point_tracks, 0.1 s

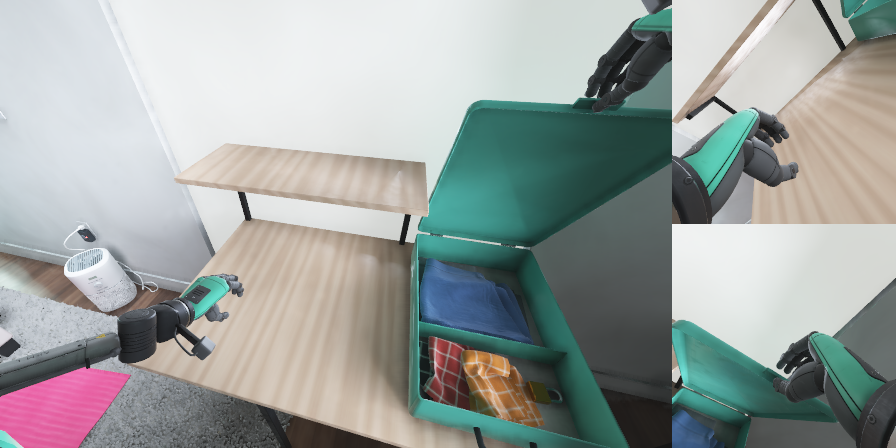R 389 -189 375, 11 40 91, 21 -90 37, 14, tips 15 33 124, 21 61 125, 4 61 126, -13 62 122, -27 64 110. L -255 193 621, 6 50 87, -35 82 -45, 40, tips 15 -19 124, 21 -74 125, 4 -75 125, -13 -74 122, -28 -77 109. Base. Head 6 37. Camera 674, 0 -78 -63
0: (696.2, -4.3, 0.266)
1: (601.9, 103.0, 0.369)
2: (597.8, 86.5, 0.381)
3: (0.015, 0.033, 0.124)
4: (0.021, 0.061, 0.125)
5: (0.004, 0.061, 0.126)
6: (-0.013, 0.062, 0.122)
7: (-0.027, 0.064, 0.110)
10: (205.6, 288.7, 0.517)
11: (223.5, 314.5, 0.608)
12: (236.8, 290.6, 0.635)
13: (0.015, -0.019, 0.124)
14: (0.021, -0.074, 0.125)
15: (0.004, -0.075, 0.125)
16: (-0.013, -0.074, 0.122)
17: (-0.028, -0.077, 0.109)
base: (0.000, 0.000, 0.000)
head: (0.107, 0.653)

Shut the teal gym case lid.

0: (653.6, -3.3, 0.287)
1: (574.3, 97.3, 0.391)
2: (570.5, 82.9, 0.403)
3: (0.015, 0.035, 0.124)
4: (0.021, 0.061, 0.126)
10: (205.5, 288.5, 0.517)
11: (223.4, 314.4, 0.607)
12: (236.9, 290.3, 0.635)
13: (0.015, -0.018, 0.124)
base: (-0.010, 0.003, -0.036)
head: (0.108, 0.655)
